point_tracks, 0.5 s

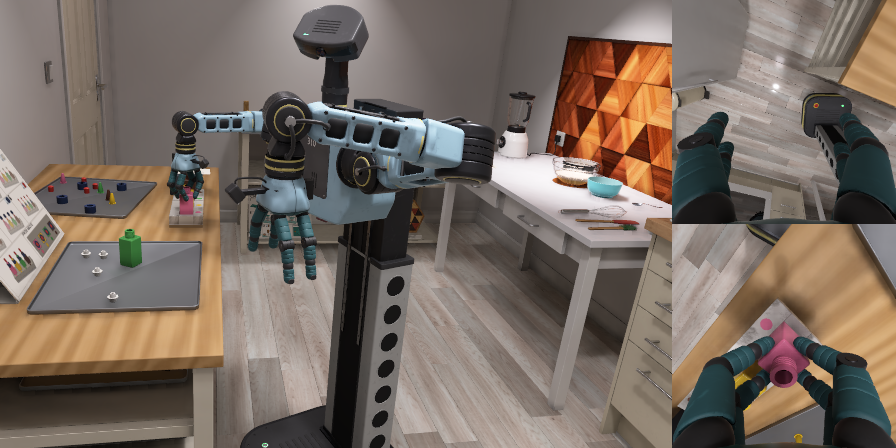R -463 -91 1789, -7 94 33, -55 24 -80, 18, tips 19 -17 130, 19 17 130, -19 17 130, -19 -17 130. L -87 52 911, -7 94 33, -52 -32 79, 112, tips 19 66 131, 19 -66 131, -19 -66 131, -19 66 131. Base. Camera 1482, 7 -94 -33
0: (184.7, 155.6, 1.749)
1: (189.9, 192.4, 1.804)
2: (180.6, 194.9, 1.774)
3: (0.019, -0.017, 0.130)
4: (0.019, 0.017, 0.130)
5: (-0.019, 0.017, 0.130)
6: (-0.019, -0.017, 0.130)
10: (282.8, 182.5, 0.871)
11: (262.3, 241.3, 0.963)
12: (299.3, 272.0, 0.859)
13: (0.019, 0.066, 0.131)
14: (0.019, -0.066, 0.131)
15: (-0.019, -0.066, 0.131)
16: (-0.019, 0.066, 0.131)
base: (0.000, 0.000, 0.000)

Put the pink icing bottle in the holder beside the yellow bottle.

0: (184.9, 160.0, 1.754)
1: (188.3, 197.0, 1.803)
2: (182.5, 198.6, 1.784)
3: (0.019, -0.005, 0.125)
4: (0.020, -0.002, 0.122)
5: (-0.018, -0.003, 0.121)
6: (-0.018, 0.003, 0.121)
10: (283.0, 182.5, 0.871)
11: (262.4, 241.3, 0.963)
12: (299.4, 272.1, 0.859)
